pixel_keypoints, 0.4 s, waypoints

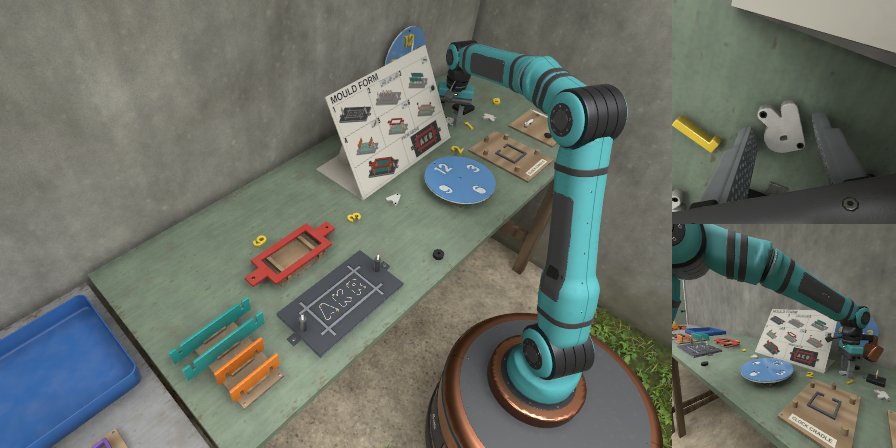R 381 -355 1585, -1 69 73, -98 -17 14, 47. Camera 910, 1 -69 -72

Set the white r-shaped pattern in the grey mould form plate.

R618294500617343502605341499
